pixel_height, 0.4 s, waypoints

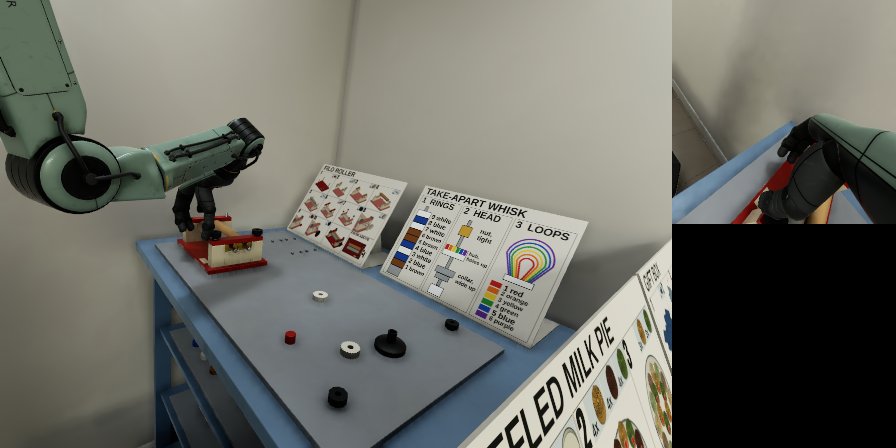R -315 257 795, 0 100 0, -87 0 50, 59, tips 27 14 149, 31 93 150, 8 93 149, -13 48 80. Base. Camera 370, 3 25 97, 99 -13 0

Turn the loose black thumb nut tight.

R208226114500500501491t492508500i500500500r500501500 B500500500
